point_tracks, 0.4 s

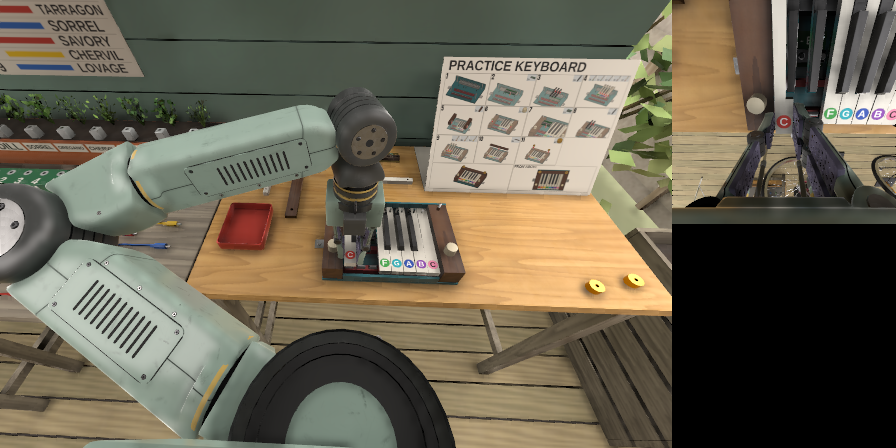R 27 48 497, 0 66 75, 100 3 -2, 22. Base. Camera 495, 0 -62 -78
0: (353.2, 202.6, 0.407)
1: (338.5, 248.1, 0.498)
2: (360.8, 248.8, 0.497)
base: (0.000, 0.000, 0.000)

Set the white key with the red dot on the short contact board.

0: (352.8, 206.2, 0.413)
1: (344.1, 250.7, 0.504)
2: (354.7, 251.0, 0.503)
